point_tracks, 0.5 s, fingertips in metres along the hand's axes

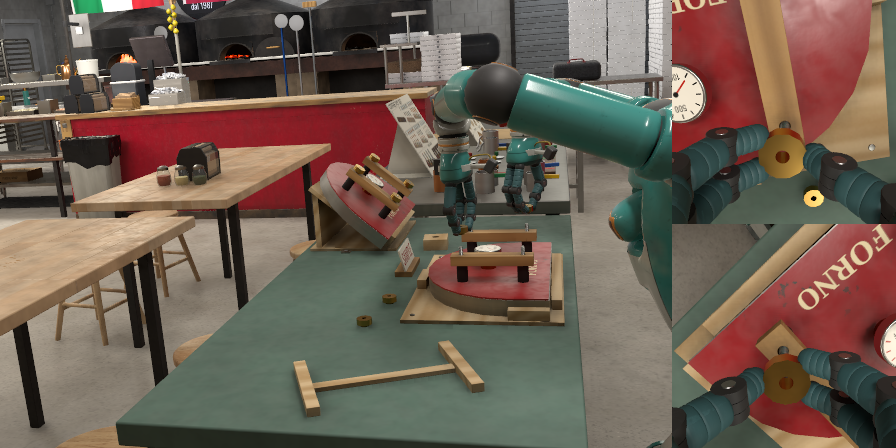R 409 -41 1703, 8 98 21, -81 19 -56, 18, tips 0 -19 145, 12 17 147, -12 17 146. L 244 2 1563, 11 97 21, -48 24 -84, 18, tips 0 19 145, 12 -17 146, -12 -16 146. Base. Camera 522, -8 -97 -22
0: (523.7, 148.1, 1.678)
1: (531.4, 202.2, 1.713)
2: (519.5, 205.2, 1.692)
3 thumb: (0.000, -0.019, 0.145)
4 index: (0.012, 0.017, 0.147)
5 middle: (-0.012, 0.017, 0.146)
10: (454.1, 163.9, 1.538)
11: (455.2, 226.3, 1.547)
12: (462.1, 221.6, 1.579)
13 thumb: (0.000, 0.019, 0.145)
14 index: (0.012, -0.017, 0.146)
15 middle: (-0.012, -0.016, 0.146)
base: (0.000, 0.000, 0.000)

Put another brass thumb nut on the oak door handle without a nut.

0: (523.9, 161.0, 1.686)
1: (529.6, 215.2, 1.717)
2: (522.3, 217.2, 1.703)
3 thumb: (0.000, 0.001, 0.137)
4 index: (0.012, -0.001, 0.140)
5 middle: (-0.012, 0.002, 0.141)
10: (453.4, 178.8, 1.544)
11: (456.9, 239.8, 1.559)
12: (460.9, 236.8, 1.579)
13 thumb: (0.000, -0.002, 0.136)
14 index: (0.012, -0.001, 0.140)
15 middle: (-0.012, -0.001, 0.140)
